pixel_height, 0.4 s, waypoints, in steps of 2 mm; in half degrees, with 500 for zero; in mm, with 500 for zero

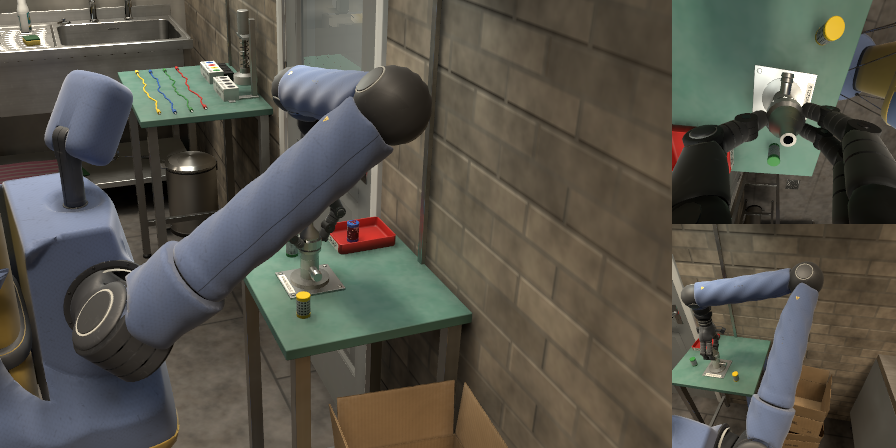R -50 790 1582, -5 100 -1, -90 -5 -43, 41, tips 0 -32 175, 15 32 178, -15 31 177. Camera 1789, 0 43 90, 100 -1 0

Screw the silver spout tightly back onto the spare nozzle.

R310235498499588501486t500538484i500466487m500467488
